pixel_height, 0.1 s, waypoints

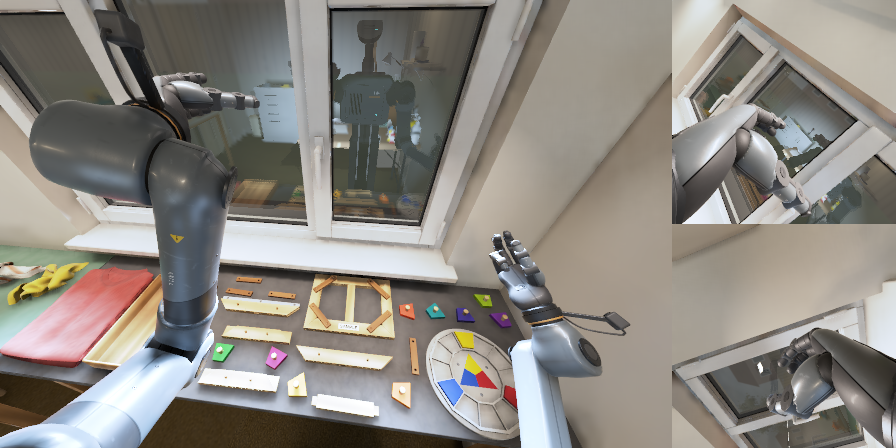R 382 342 356, -46 -75 48, 24 41 88, 43, tips 17 17 124, 26 76 124, 6 76 125, -13 40 67. L -180 65 409, 52 8 85, 84 10 -53, 96, tips 17 13 122, 29 -106 123, 6 -107 125, -18 -107 121. Base. Camera 770, 0 63 78, 100 0 0

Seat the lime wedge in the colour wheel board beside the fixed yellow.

R508245412498496519501t500500500i500500500m500500500r500500499 L223093705 B499500500
